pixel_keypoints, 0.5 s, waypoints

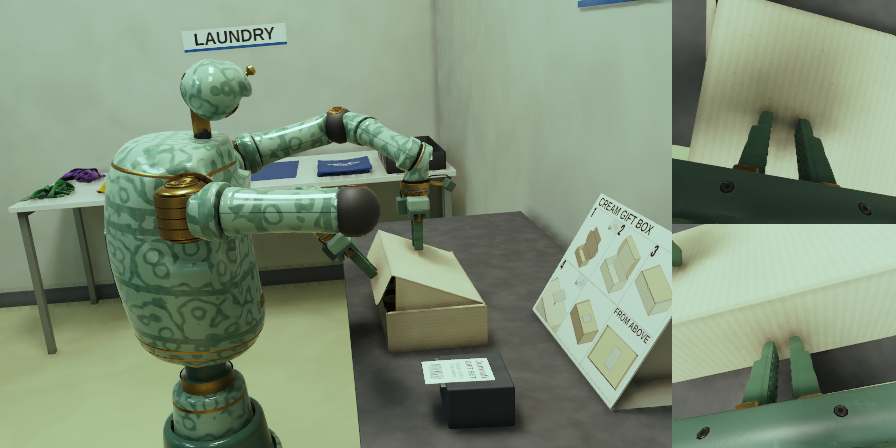R 77 104 1463, 67 71 21, 1 27 -96, 13. L 194 45 1560, 7 96 27, 2 27 -96, 24. Base. Camera 638, -8 -96 -27

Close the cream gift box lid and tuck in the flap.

R488497496524551493525557498 L583449499586526499584518499 B499500500
